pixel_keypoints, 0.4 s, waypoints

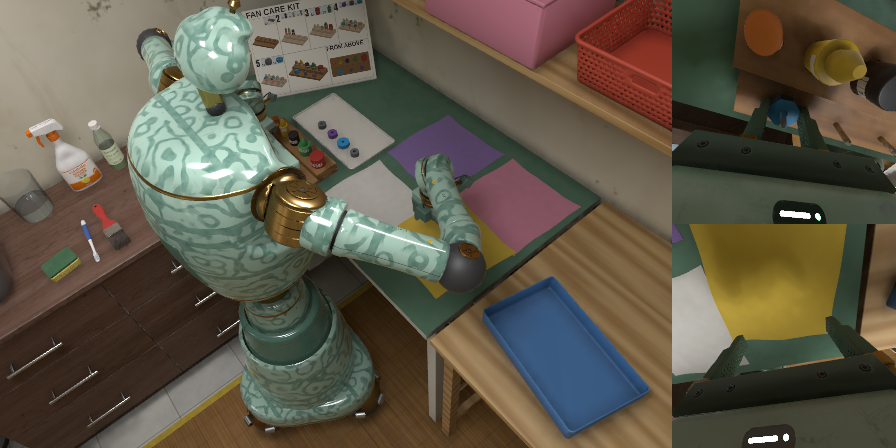R 248 12 1364, 14 60 79, 59 59 -56, 110. L -226 -260 1775, 15 60 79, 68 51 -52, 38. Base. Camera 1237, -14 -60 -79

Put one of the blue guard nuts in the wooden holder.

R597460500 L421339500438388497423373502 B500500500
